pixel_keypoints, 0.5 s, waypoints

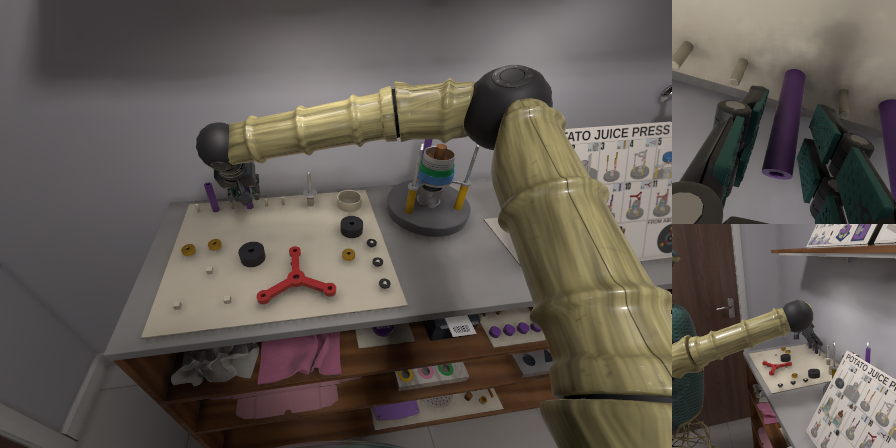R -235 -89 801, -8 24 97, -99 9 -10, 36. Base. Head -3 41. Camera 525, 0 -75 -66

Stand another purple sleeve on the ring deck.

R399419499416447497404448501 B500500500
